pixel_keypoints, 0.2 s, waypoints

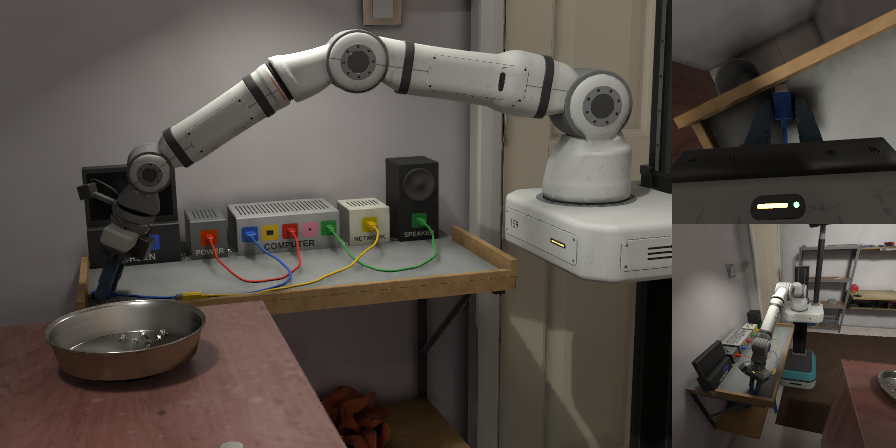R -384 109 1482, -38 89 25, 11 -22 97, 25. Base. Camera 442, -3 -97 -22

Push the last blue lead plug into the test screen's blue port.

R294501499268600508273595491 B500500500
